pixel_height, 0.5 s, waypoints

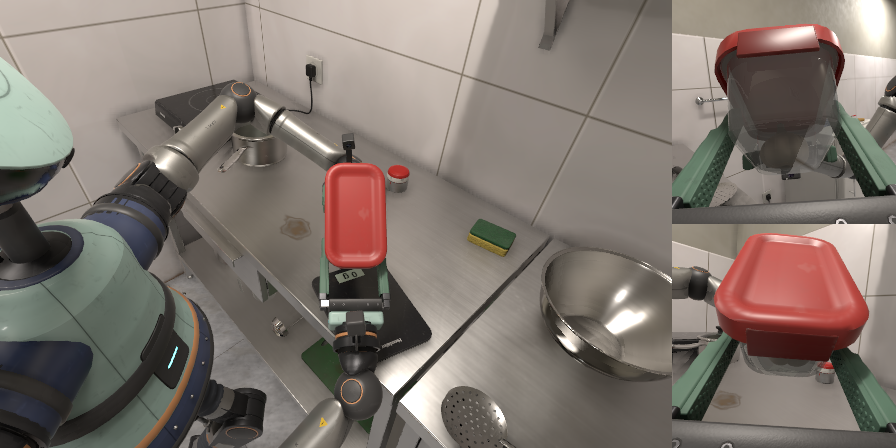R 39 442 443, -3 -33 94, 100 1 3, 80. L 40 389 482, 0 -30 -95, -100 0 1, 78. Camera 622, 2 66 75, 100 -3 0

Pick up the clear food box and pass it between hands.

R351231195501500499500 L353206234500500500491
